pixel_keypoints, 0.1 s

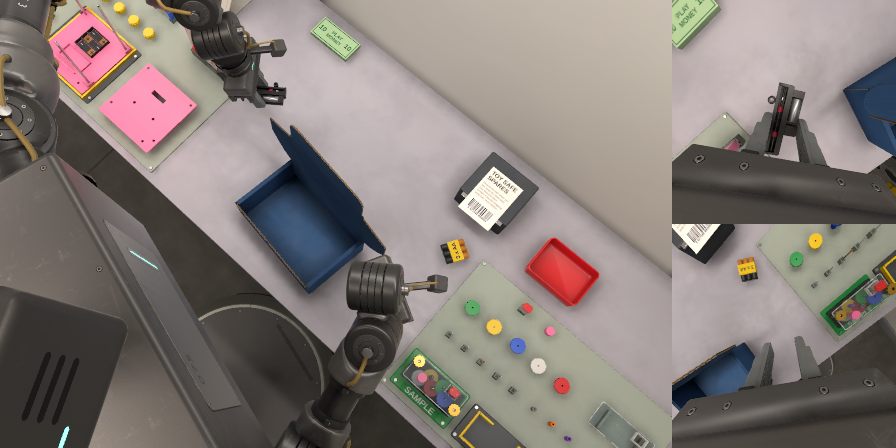R 103 126 1046, 22 18 96, 32 91 -24, 30. L -155 -267 1220, 23 27 94, -9 96 -25, 33. Base. Camera 1222, -1 -26 -97

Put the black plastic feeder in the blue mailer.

R547599500552585500562626500 L386311479412362484407330483 B500500500
